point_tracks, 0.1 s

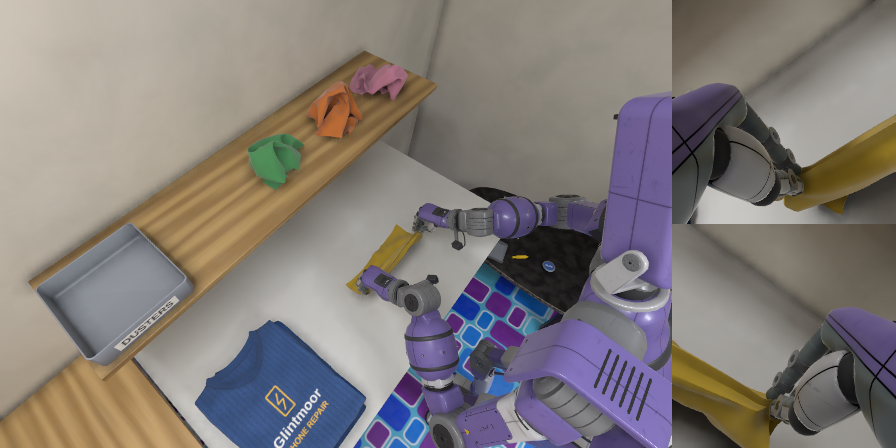R 265 14 1144, -20 41 89, -73 -67 14, 0, tips 15 43 123, 22 53 126, 5 41 121, -12 47 122. L 99 178 1034, -18 40 90, 73 66 -15, 0, tips 18 -41 125, 22 -53 126, 4 -49 125, -13 -47 122. Base. Camera 1826, 0 -56 -83
0: (433.7, 211.0, 1.037)
1: (419.6, 229.4, 1.142)
2: (414.8, 225.2, 1.145)
3: (0.015, 0.043, 0.123)
4: (0.022, 0.053, 0.126)
5: (0.005, 0.041, 0.121)
6: (-0.012, 0.047, 0.122)
10: (381.4, 272.7, 0.927)
11: (371.5, 286.4, 1.033)
12: (366.4, 281.7, 1.036)
13: (0.018, -0.041, 0.125)
14: (0.022, -0.053, 0.126)
15: (0.004, -0.049, 0.125)
16: (-0.013, -0.047, 0.122)
base: (0.000, 0.000, 0.000)

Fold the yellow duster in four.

0: (437.2, 217.7, 1.045)
1: (423.8, 235.9, 1.150)
2: (418.9, 231.8, 1.154)
3: (0.022, 0.080, 0.100)
4: (0.018, 0.024, 0.111)
5: (0.006, 0.035, 0.118)
6: (-0.012, 0.046, 0.122)
10: (385.5, 279.7, 0.936)
11: (376.0, 293.3, 1.041)
12: (370.9, 288.6, 1.044)
13: (0.022, -0.085, 0.098)
14: (0.017, -0.023, 0.110)
15: (0.005, -0.037, 0.118)
